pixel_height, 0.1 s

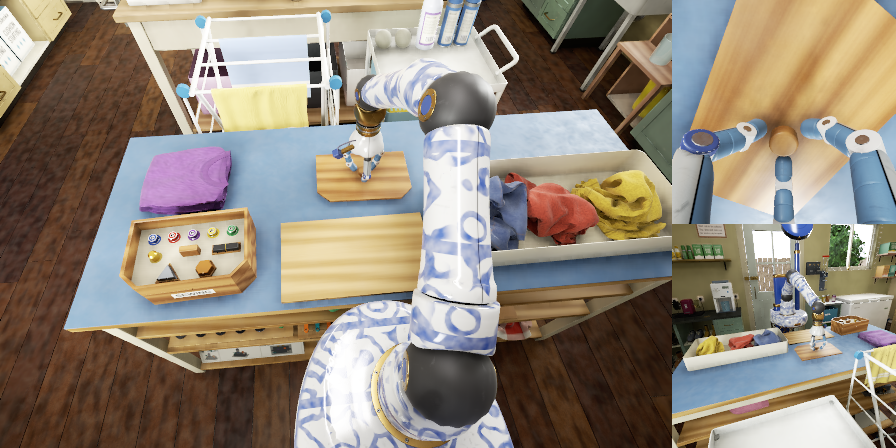R 77 705 632, -1 100 1, -7 -1 100, 38, tips 0 -27 147, 24 13 146, -24 13 147. Base. Camera 736, 0 84 54, 100 0 0

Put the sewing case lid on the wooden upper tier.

R362169031500500500494t500505500i496498500m504498500
